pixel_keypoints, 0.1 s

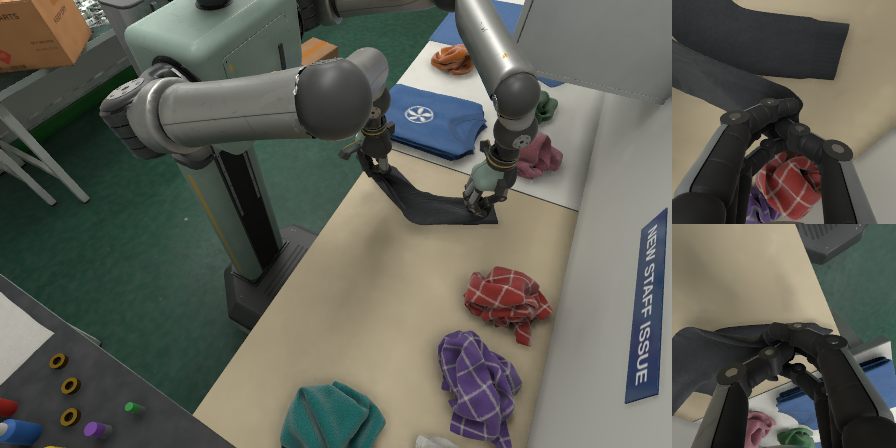R 106 -149 955, 13 48 87, -56 -69 46, 0, tips 0 1 141, 23 -5 141, 0 15 149, -23 -6 141. L 351 -45 871, 4 58 81, 100 0 -6, 0, tips 0 0 140, 23 5 142, 0 -14 148, -23 4 142. Base. Camera 1592, -4 -59 -81

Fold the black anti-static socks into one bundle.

R537370501t500513493i500500501m500478491r500499500 L657420500646471500638471500t500488493i500501499m500519493r500500500 B500500500
